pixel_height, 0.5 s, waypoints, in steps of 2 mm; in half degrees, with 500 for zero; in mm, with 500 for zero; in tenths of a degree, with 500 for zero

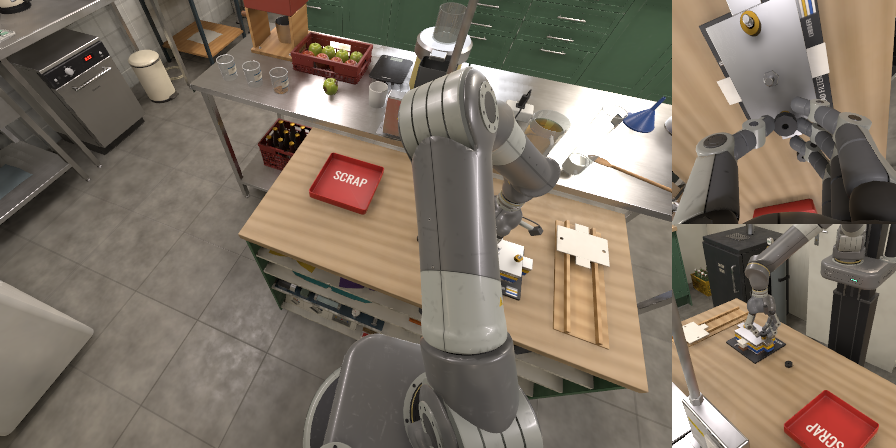R 425 765 452, 0 100 0, -69 0 -72, 26, tips 0 -24 175, 30 17 176, 0 26 178, -30 20 176. Base. Camera 1729, 0 84 55, 100 0 0

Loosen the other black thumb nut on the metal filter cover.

R479238483500376500484t500515495i500494499m500486496r500494499 B500500500
